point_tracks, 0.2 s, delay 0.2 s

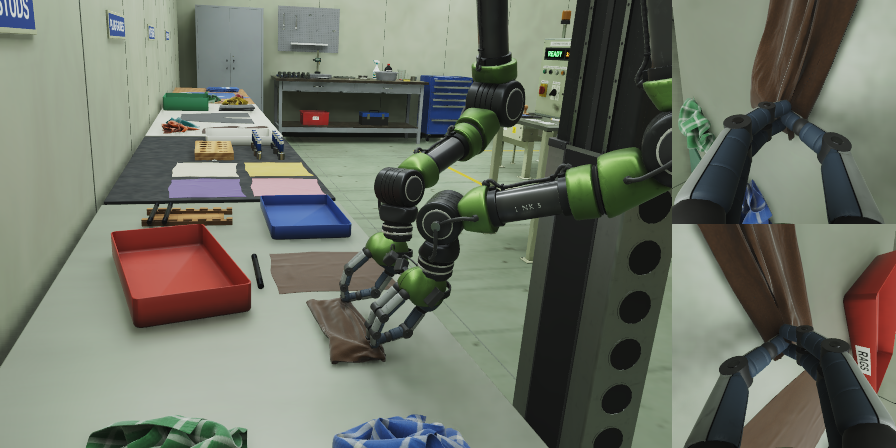R 26 140 1164, -67 74 8, -74 -65 -15, 0, tips 0 -3 145, 12 4 146, -12 3 147. L 69 191 998, -67 74 9, 66 54 53, 0, tips 0 5 145, 12 -1 147, -12 -4 148. Base. Camera 1316, 4 -96 -29
0: (388.9, 249.1, 1.155)
1: (351.7, 297.0, 1.165)
2: (344.2, 290.6, 1.162)
3: (0.000, -0.003, 0.145)
4: (0.012, 0.004, 0.146)
5: (-0.012, 0.003, 0.147)
10: (424.3, 284.4, 0.988)
11: (379.5, 338.5, 1.003)
12: (372.2, 333.3, 0.993)
13: (0.000, 0.005, 0.145)
14: (0.012, -0.001, 0.147)
15: (-0.012, -0.004, 0.148)
base: (0.000, 0.000, 0.000)

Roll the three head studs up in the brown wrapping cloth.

0: (384.6, 248.4, 1.152)
1: (347.3, 296.4, 1.163)
2: (339.8, 290.0, 1.160)
3: (0.000, 0.019, 0.132)
4: (0.012, -0.012, 0.138)
5: (-0.012, -0.016, 0.137)
10: (418.3, 283.7, 0.985)
11: (373.5, 337.9, 1.001)
12: (366.1, 332.8, 0.990)
13: (0.000, -0.017, 0.132)
14: (0.012, 0.016, 0.138)
15: (-0.012, 0.017, 0.137)
